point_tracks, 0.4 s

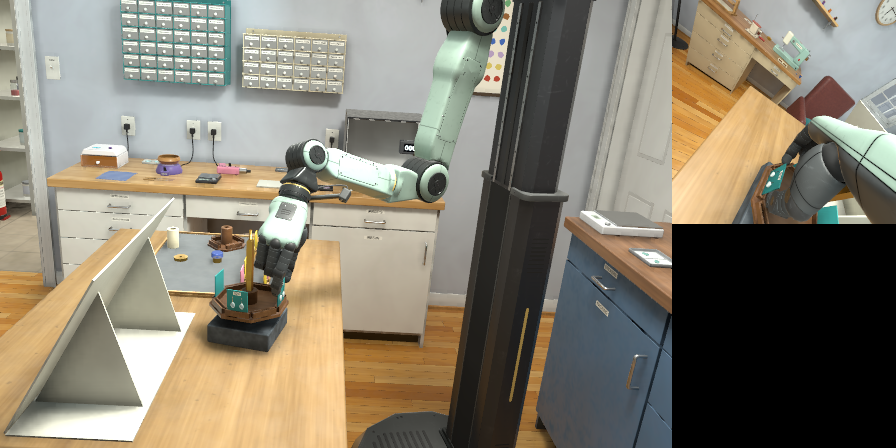R -109 115 1146, -17 93 32, -21 28 -94, 29, tips 19 23 149, 20 89 150, 8 52 89, -13 49 80. Base. Camera 601, 6 -95 -31
0: (289.6, 224.5, 1.107)
1: (284.3, 275.7, 1.168)
2: (276.9, 284.7, 1.123)
3: (0.019, 0.023, 0.149)
4: (0.020, 0.089, 0.150)
5: (0.008, 0.052, 0.089)
6: (-0.013, 0.049, 0.080)
base: (0.000, 0.000, 0.000)

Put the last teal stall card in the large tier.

0: (293.7, 210.0, 1.121)
1: (285.9, 261.3, 1.181)
2: (279.5, 269.5, 1.135)
3: (0.019, 0.022, 0.149)
